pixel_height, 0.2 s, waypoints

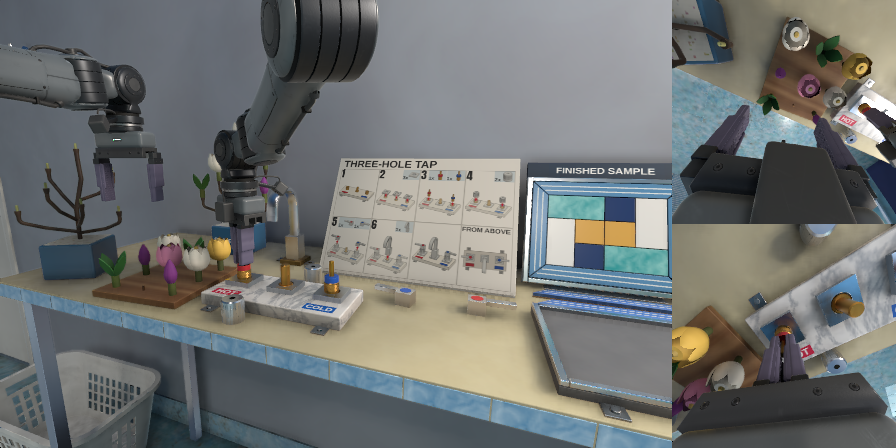R -184 199 661, 0 100 0, 75 1 -66, 8. L -411 79 697, 0 100 0, 100 0 -9, 94. Base. Camera 275, 0 20 98, 100 0 0

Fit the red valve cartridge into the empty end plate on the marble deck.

R243264061500500500492 L131194196 B500500500
